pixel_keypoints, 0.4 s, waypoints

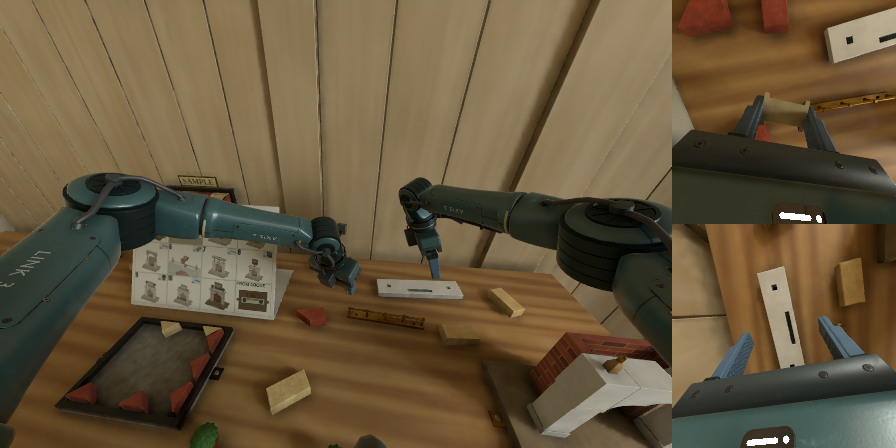R 254 101 607, 35 81 48, -5 52 -85, 88. L 14 160 588, 18 65 74, 85 27 -45, 51. Base. Camera 534, 0 -85 -52

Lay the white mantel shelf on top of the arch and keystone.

R571532583574560571583599583 L470559437495609431478589443 B500500500
